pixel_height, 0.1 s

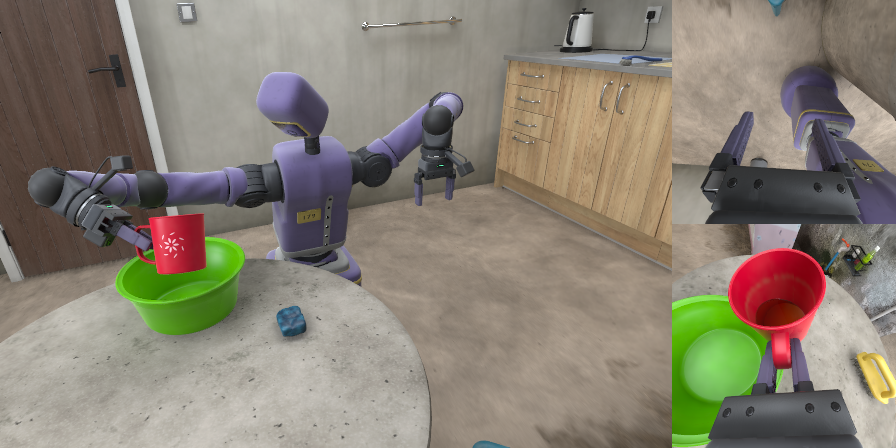R -334 325 634, 83 53 -18, 6 -40 -91, 15. L 207 393 928, 0 100 0, -95 0 -32, 68. Camera 525, -2 44 90, 100 5 0

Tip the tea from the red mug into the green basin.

R146241200500500500486 L433196132500500500500
